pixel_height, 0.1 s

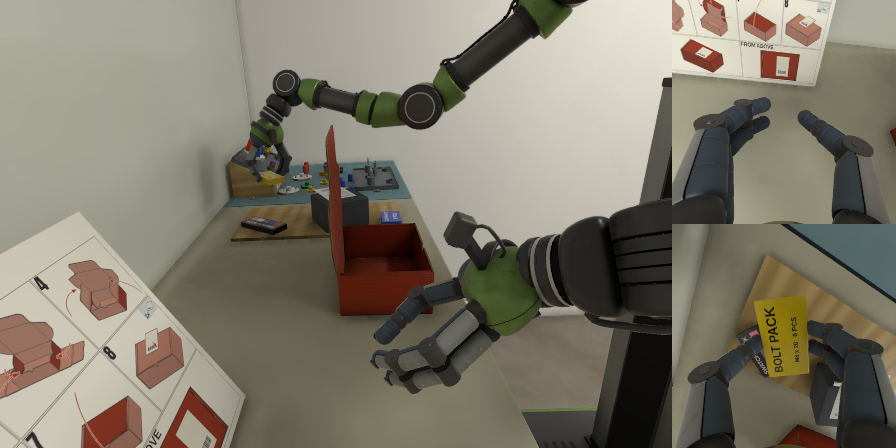R -200 269 1125, -8 99 11, 84 1 54, 44, tips 0 -30 145, 12 31 147, -12 32 146. L 39 255 333, -85 53 2, 2 0 100, 30, tips 0 24 145, 12 -23 146, -12 -23 146. Base. Camera 399, -2 35 94, 100 6 0

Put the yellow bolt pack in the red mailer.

R289165152501494500485t500518494i500481495m500486497 L391347143t500499500i500500500m500500500
